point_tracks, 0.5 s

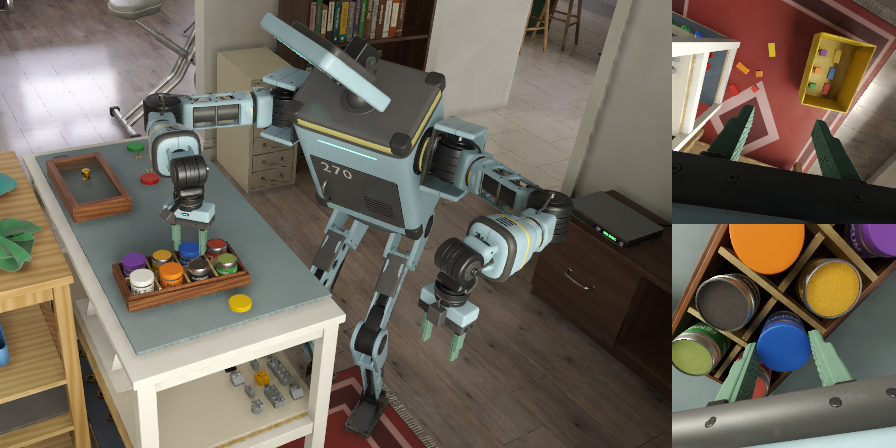R -354 56 1721, -9 84 53, -98 -18 11, 52. L 210 244 1443, -9 84 54, 67 45 -59, 62. Base. Camera 1072, 9 -84 -53
0: (188.0, 203.5, 1.658)
1: (203.1, 248.8, 1.717)
2: (174.7, 243.4, 1.725)
10: (449.3, 296.8, 1.379)
11: (454.3, 354.4, 1.419)
12: (423.5, 332.1, 1.467)
base: (0.000, 0.000, 0.000)

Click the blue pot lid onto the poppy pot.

0: (188.1, 210.5, 1.668)
1: (201.2, 254.9, 1.728)
2: (176.9, 250.3, 1.735)
10: (449.3, 296.8, 1.379)
11: (454.2, 354.4, 1.419)
12: (423.5, 332.1, 1.467)
